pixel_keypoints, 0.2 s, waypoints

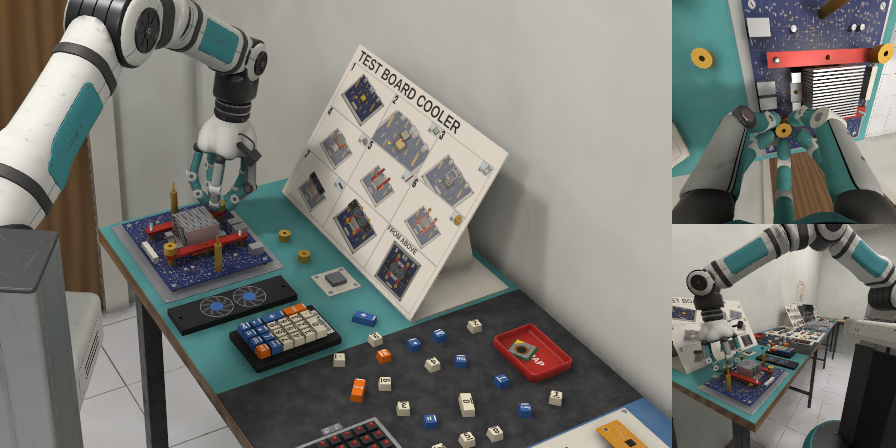R -198 -43 1900, -17 89 41, -88 -33 33, 27, tips 0 -21 147, 20 -7 147, 13 18 146, -13 17 147, -20 -6 146. Base. Camera 1085, 4 -83 -56

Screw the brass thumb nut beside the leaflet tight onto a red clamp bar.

R393364501398463509369461492i500500500m500500500r500499500l500501499 B500499500
